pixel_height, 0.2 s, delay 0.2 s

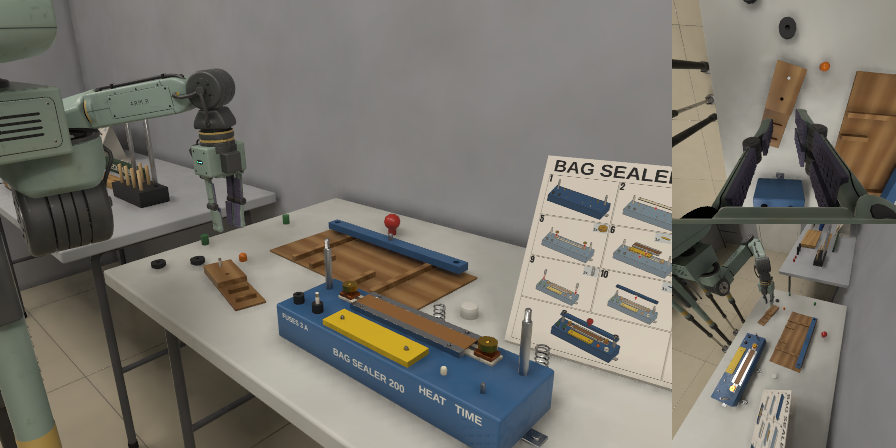R -225 329 980, 0 100 -1, 69 0 72, 28. Base. Camera 462, -1 33 94, 100 4 0

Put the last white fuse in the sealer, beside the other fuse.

R215222113501500500500 B500500500
